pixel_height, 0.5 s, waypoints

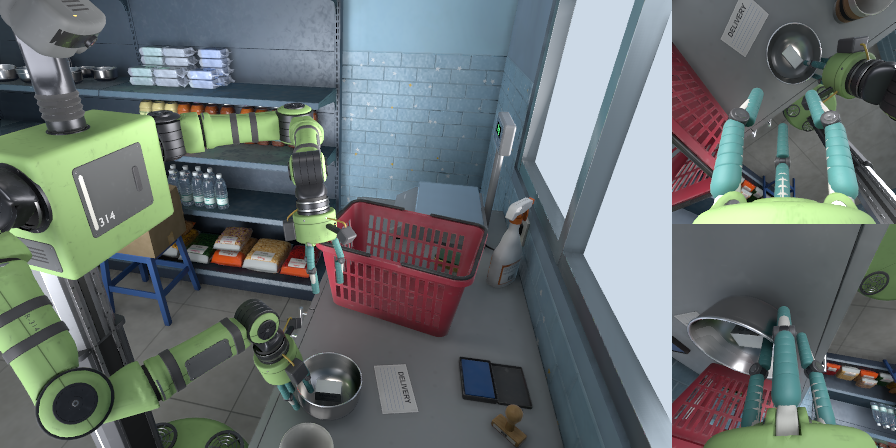R -75 727 570, 28 96 9, -91 29 -30, 36. L -24 509 668, 12 96 -25, -38 -19 -90, 56. Camera 770, 0 49 87, 100 0 0

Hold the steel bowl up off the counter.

R297392043500500500465 L322280261500500500500
